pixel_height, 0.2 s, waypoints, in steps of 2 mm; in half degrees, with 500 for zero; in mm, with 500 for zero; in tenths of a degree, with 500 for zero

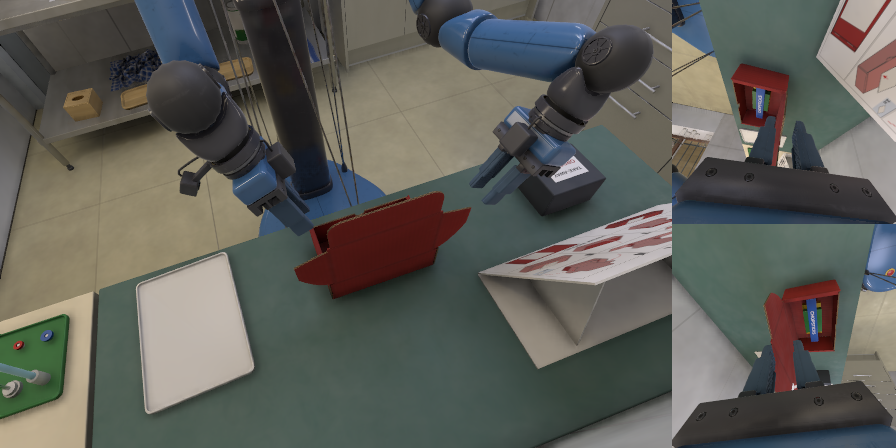R -98 445 312, 40 91 -11, -23 21 95, 27. L 194 483 373, -50 85 -17, 35 2 -94, 26. Base. Camera 1514, -8 83 55, 100 10 0

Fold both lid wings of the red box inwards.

R286246524514496502500 L486189515500500500500 B500500500
